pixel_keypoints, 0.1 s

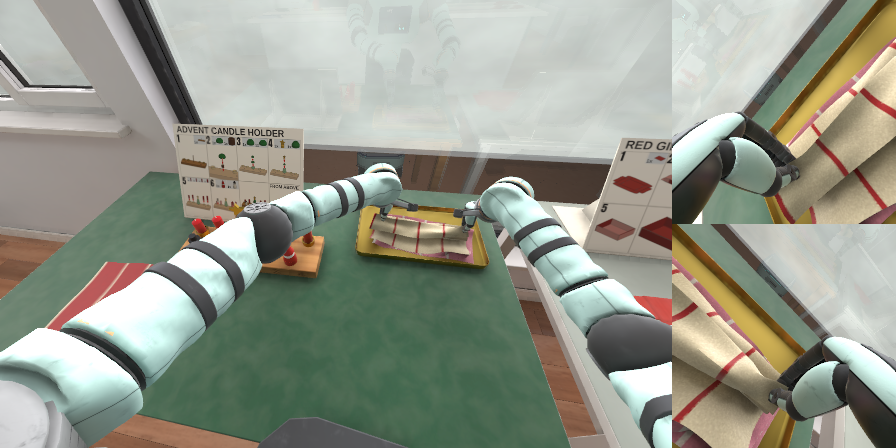R 357 14 690, 2 73 68, 25 -66 71, 0, tips 13 37 102, 14 48 105, 3 47 104. L 141 -19 733, 2 74 68, -25 66 -71, 0, tips 13 -36 103, 16 -48 105, 4 -46 104. Base. Head 15 38. Camera 587, -4 -69 -72

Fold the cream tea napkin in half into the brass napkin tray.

R644451492628508495627500494t503520490i503484493m501495497 L551436492546491494547484494t503480489i500516492m500506497 E501500
